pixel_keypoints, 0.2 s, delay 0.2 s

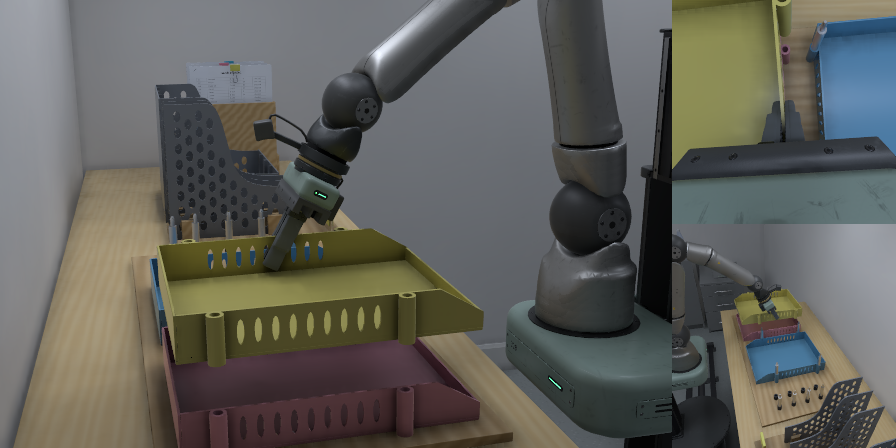R -82 44 1124, -46 88 11, -26 -25 93, 3. Camera 468, -1 -97 -25

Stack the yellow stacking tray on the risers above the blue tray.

R478397495437523495435517492
